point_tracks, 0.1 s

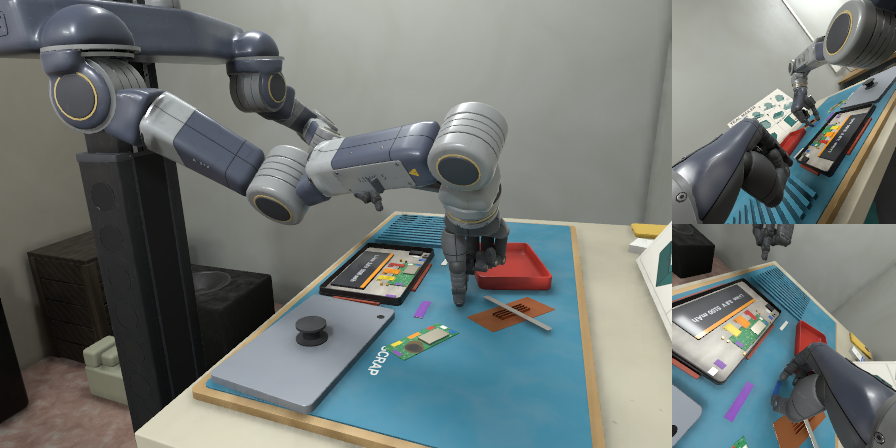R 170 89 632, 5 96 28, 36 -28 89, 13, tips 15 27 124, 15 66 125, 7 44 74, -10 40 66, -21 39 59. L 81 -36 873, 36 89 -29, -37 42 83, 0, tips 21 -44 80, 17 -47 124, 6 -44 75, -10 -40 66, -22 -39 60. Base. Camera 1140, -5 -96 -28
0: (462.3, 202.4, 0.599)
1: (458.6, 293.4, 0.617)
2: (461.5, 283.6, 0.646)
3: (0.015, 0.027, 0.124)
4: (0.015, 0.066, 0.125)
5: (0.007, 0.044, 0.074)
6: (-0.010, 0.040, 0.066)
7: (-0.021, 0.039, 0.059)
10: (354.4, 150.0, 0.908)
11: (375.7, 206.3, 0.881)
12: (380.5, 201.5, 0.865)
13: (0.021, -0.044, 0.080)
14: (0.017, -0.047, 0.124)
15: (0.006, -0.044, 0.075)
16: (-0.010, -0.040, 0.066)
17: (-0.022, -0.039, 0.060)
base: (0.000, 0.000, 0.000)

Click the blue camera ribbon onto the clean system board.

0: (462.4, 206.0, 0.600)
1: (458.7, 296.7, 0.618)
2: (461.6, 286.8, 0.648)
6: (-0.010, 0.041, 0.065)
7: (-0.022, 0.039, 0.059)
10: (354.5, 150.0, 0.908)
11: (375.8, 206.4, 0.881)
12: (380.6, 201.6, 0.865)
13: (0.021, -0.045, 0.080)
14: (0.017, -0.048, 0.125)
16: (-0.010, -0.041, 0.067)
